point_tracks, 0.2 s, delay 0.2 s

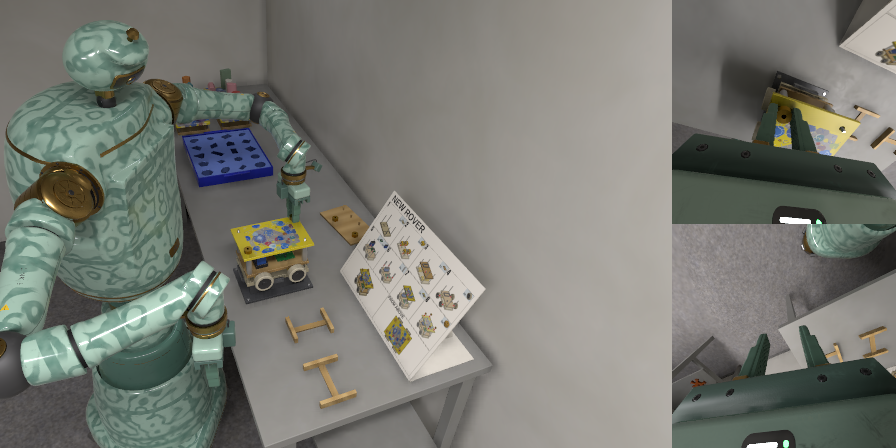R -229 273 931, -5 80 60, -15 -60 79, 42. L -123 -24 1416, -6 80 59, 51 53 -67, 19. Base. Camera 1008, 6 -80 -59
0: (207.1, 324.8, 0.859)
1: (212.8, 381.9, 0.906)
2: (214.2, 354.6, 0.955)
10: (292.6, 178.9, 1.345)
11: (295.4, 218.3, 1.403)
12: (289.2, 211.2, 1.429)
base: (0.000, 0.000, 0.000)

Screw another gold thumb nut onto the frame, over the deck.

0: (206.9, 324.8, 0.859)
1: (212.6, 382.0, 0.906)
2: (214.1, 354.7, 0.955)
10: (292.3, 179.0, 1.345)
11: (289.9, 217.5, 1.405)
12: (294.1, 212.1, 1.428)
